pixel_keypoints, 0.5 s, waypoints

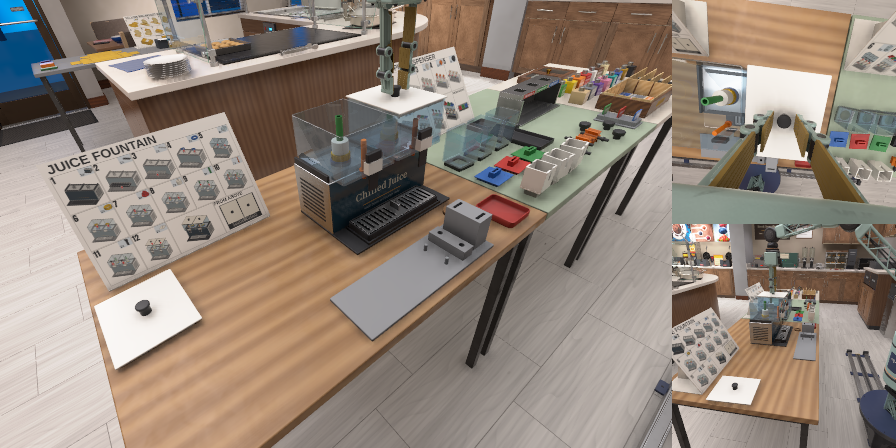R 145 -350 824, 6 79 61, 80 -40 44, 42. Base. Camera 558, -6 -79 -61

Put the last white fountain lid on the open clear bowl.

R542181439
